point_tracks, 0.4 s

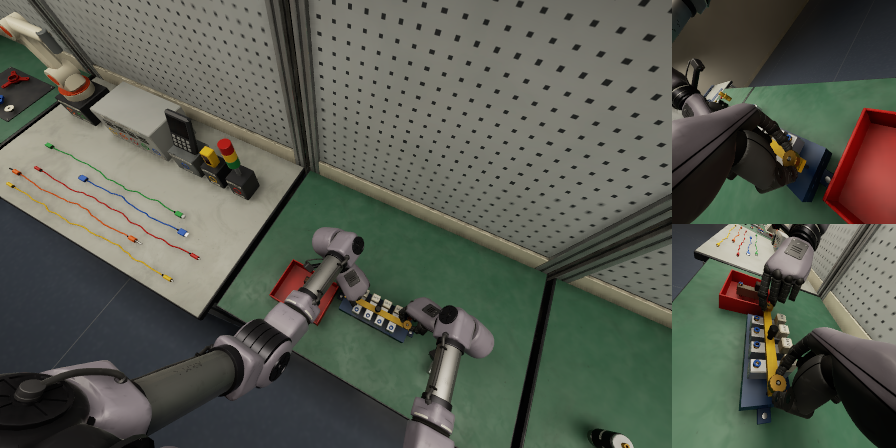R 212 290 862, -13 55 83, -55 -73 40, 9, tips 12 29 124, 22 62 125, 5 43 65, -12 41 58, -27 39 53. L 45 213 898, 10 41 91, -53 -75 40, 9, tips 15 -29 124, 22 -63 125, 5 -44 64, -12 -41 57, -27 -39 52. Base. Camera 1806, 0 -44 -90
0: (422.8, 309.8, 0.763)
1: (410.8, 326.7, 0.856)
2: (404.3, 318.0, 0.868)
3: (0.012, 0.029, 0.124)
4: (0.022, 0.062, 0.125)
5: (0.005, 0.043, 0.065)
6: (-0.012, 0.041, 0.058)
7: (-0.027, 0.039, 0.053)
10: (347.4, 284.3, 0.790)
11: (347.2, 289.1, 0.904)
12: (352.4, 297.3, 0.893)
13: (0.015, -0.029, 0.124)
14: (0.022, -0.063, 0.125)
15: (0.005, -0.044, 0.064)
16: (-0.012, -0.041, 0.057)
17: (-0.027, -0.039, 0.052)
base: (0.000, 0.000, 0.000)

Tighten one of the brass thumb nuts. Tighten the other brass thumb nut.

0: (433.8, 316.2, 0.762)
1: (407.9, 328.6, 0.854)
2: (407.8, 318.5, 0.869)
3: (0.013, 0.028, 0.124)
4: (0.022, 0.064, 0.125)
5: (0.005, 0.043, 0.066)
7: (-0.027, 0.039, 0.054)
10: (339.8, 279.1, 0.801)
11: (350.6, 289.4, 0.904)
12: (349.3, 298.5, 0.890)
15: (0.005, -0.044, 0.065)
16: (-0.012, -0.042, 0.058)
17: (-0.027, -0.039, 0.053)
